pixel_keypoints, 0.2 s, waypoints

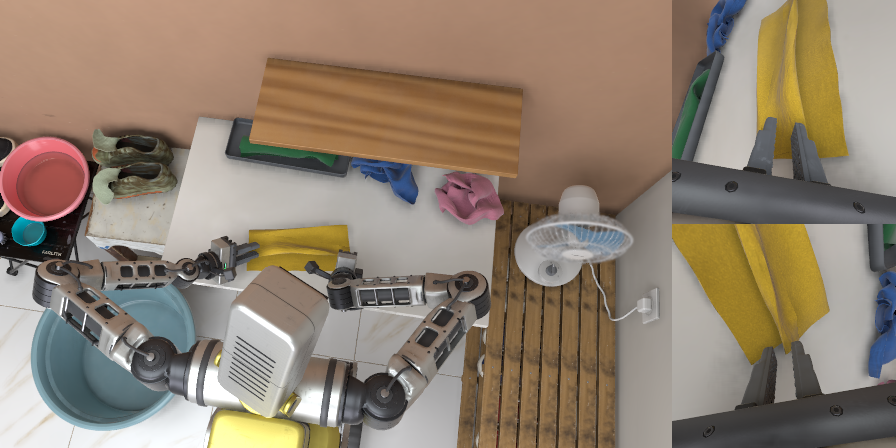R 27 94 1568, 7 -32 95, 16 -93 -33, 18. L -218 70 1582, 72 -24 65, -14 87 47, 18. Base. Camera 2320, -2 -33 -94

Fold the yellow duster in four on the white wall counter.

R506583481505582484509555488 L367550495407547493409524492 B500500500
